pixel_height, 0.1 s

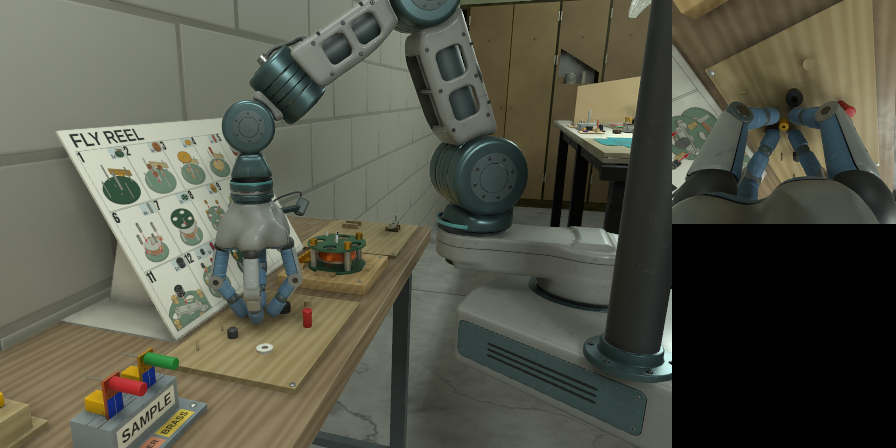R -117 299 683, 0 100 0, 6 0 -100, 24, tips 0 -22 158, 22 0 157, 0 22 158, -22 0 157. Base. Camera 317, 0 25 97, 100 1 0

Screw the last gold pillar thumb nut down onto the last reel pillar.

R257307016500500500501t500500500i500500500m500500500r500500500 B500500500
